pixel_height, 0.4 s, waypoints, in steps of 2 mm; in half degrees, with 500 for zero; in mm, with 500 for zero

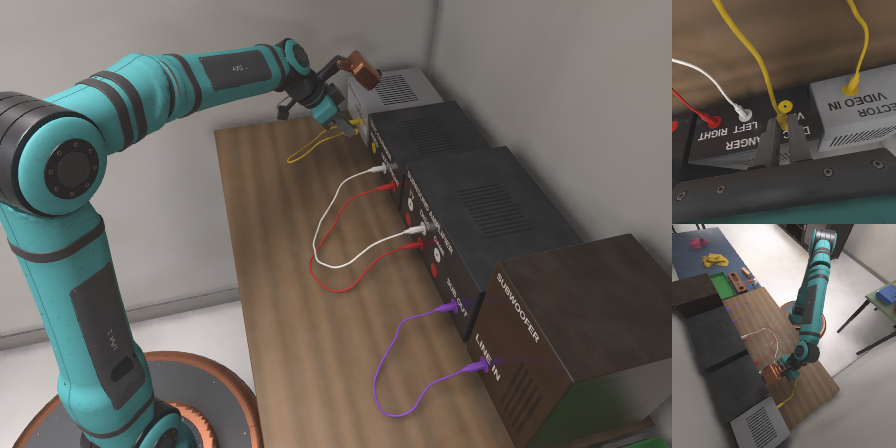R 27 682 953, 59 79 16, -25 0 97, 12. Camera 1580, 0 72 69, 100 0 0

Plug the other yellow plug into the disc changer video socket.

R352146421500500501489
